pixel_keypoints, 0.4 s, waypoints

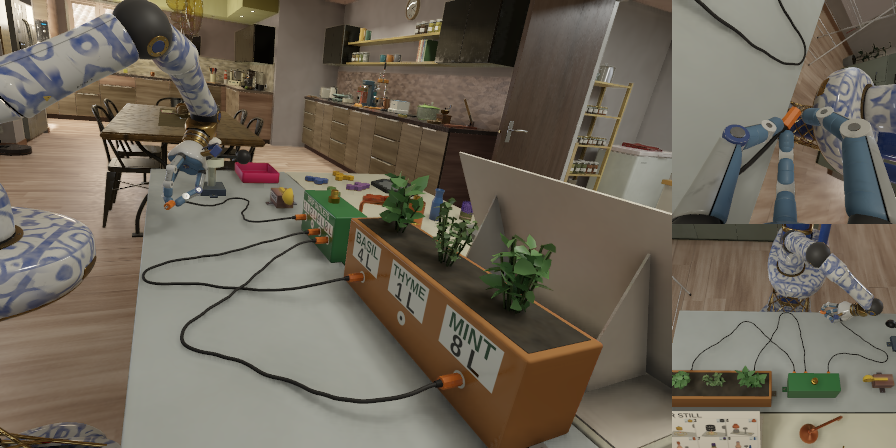R -369 -58 896, -14 89 -44, -84 -34 -42, 19, tips 0 -10 147, 28 16 147, -8 8 146. Base. Camera 376, 11 -94 -33

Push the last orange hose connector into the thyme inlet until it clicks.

R364415384375492391366488385t500508496i500499500m509490494 B500500500
